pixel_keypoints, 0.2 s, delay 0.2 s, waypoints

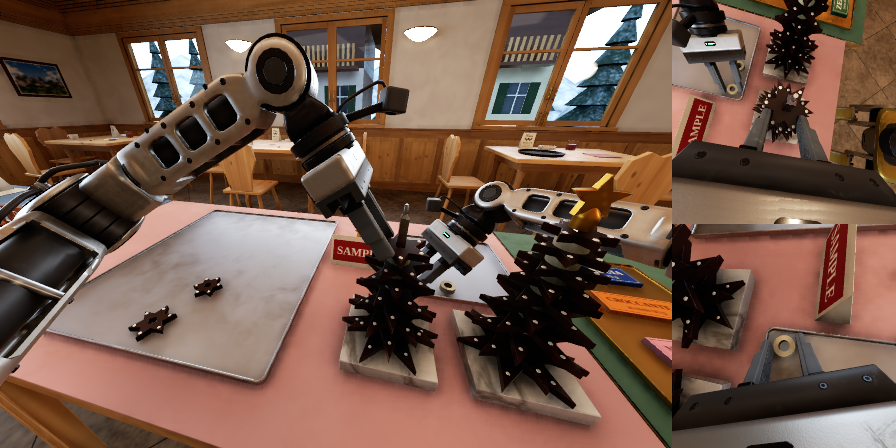R 162 111 466, -63 72 27, -12 -44 89, 32. L 60 20 285, 54 80 28, -21 45 -87, 37. Base. Camera 1132, 0 -89 -45

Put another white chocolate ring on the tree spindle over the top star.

R621517500578583533574573472 L494396503543545470545501525 B500500500
